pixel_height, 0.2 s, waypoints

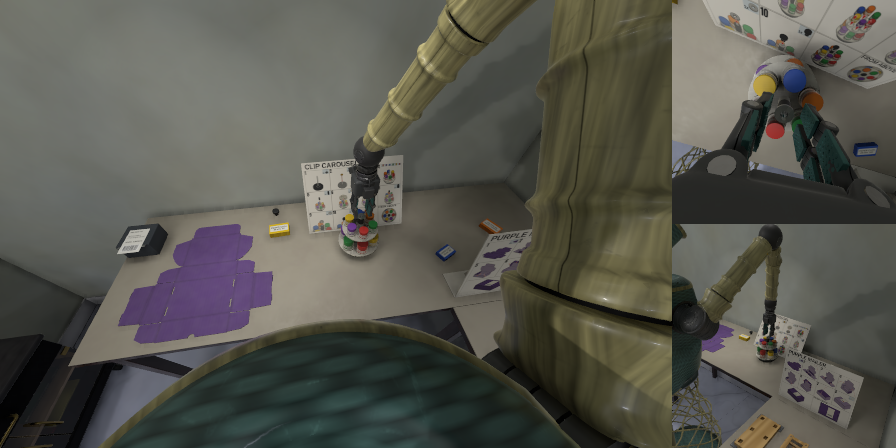R 91 572 559, 0 100 0, 98 0 21, 39. Base. Camera 781, 0 76 65, 100 0 0

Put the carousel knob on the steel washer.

R354203226500490500513 B500500500
